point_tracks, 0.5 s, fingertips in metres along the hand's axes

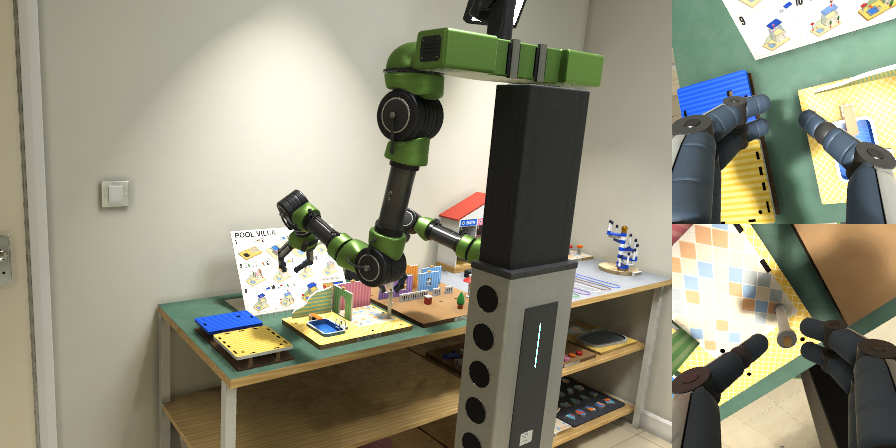R 180 213 1888, 4 98 21, 100 -5 5, 27, tips 0 -22 145, 12 22 146, -12 21 146. L -141 135 1770, -38 76 53, 92 23 32, 24, tips 0 21 145, 12 -20 146, -12 -19 146. Base. Camera 680, 5 -98 -19
0: (388.2, 252.1, 1.863)
1: (382.0, 287.2, 1.887)
2: (395.9, 286.4, 1.889)
3 thumb: (0.000, -0.022, 0.145)
4 index: (0.012, 0.022, 0.146)
5 middle: (-0.012, 0.021, 0.146)
10: (303.1, 237.3, 1.707)
11: (296.4, 267.4, 1.777)
12: (283.3, 264.6, 1.763)
13 thumb: (0.000, 0.021, 0.145)
14 index: (0.012, -0.020, 0.146)
15 middle: (-0.012, -0.019, 0.146)
base: (0.000, 0.000, 0.000)

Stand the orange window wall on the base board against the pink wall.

0: (394.1, 239.6, 1.956)
1: (389.2, 273.0, 1.982)
2: (401.1, 273.2, 1.972)
3 thumb: (0.000, -0.020, 0.145)
4 index: (0.012, 0.020, 0.146)
5 middle: (-0.012, 0.019, 0.146)
10: (303.1, 237.3, 1.707)
11: (296.5, 267.4, 1.777)
12: (283.2, 264.5, 1.763)
13 thumb: (0.000, 0.022, 0.145)
15 middle: (-0.012, -0.020, 0.146)
